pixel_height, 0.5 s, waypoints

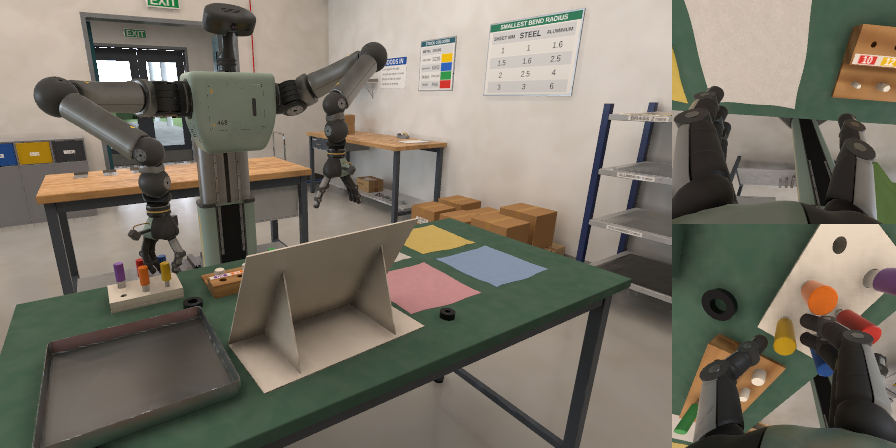R -467 448 1050, 1 100 0, -93 1 36, 37, tips 0 -29 145, 23 27 147, 0 27 147, -23 102 129. L 1 342 1358, 0 100 0, -86 0 -50, 126, tips 0 76 145, 23 -74 147, 0 -74 147, -23 -74 147. Base. Camera 537, 0 30 95, 100 0 0

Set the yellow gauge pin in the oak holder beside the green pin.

R166265089500500500481t500509500i500491500m500489500r500499500 L336200195500500500500 B500500500
